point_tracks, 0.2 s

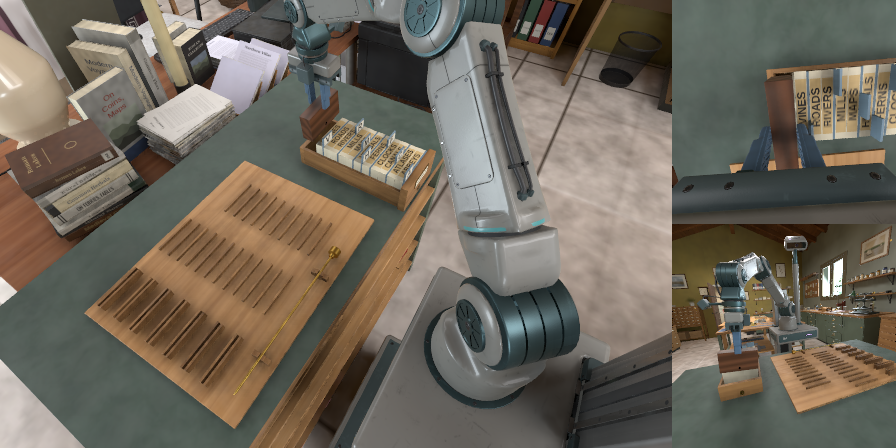R -42 -300 870, 6 53 85, 84 43 -33, 30. Base. Camera 697, -2 -59 -81
0: (312.1, 53.5, 0.768)
1: (309.4, 96.2, 0.878)
2: (326.3, 102.7, 0.862)
base: (0.000, 0.000, 0.000)

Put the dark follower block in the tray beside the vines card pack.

0: (315.4, 51.6, 0.769)
1: (317.4, 96.3, 0.874)
2: (324.3, 99.0, 0.867)
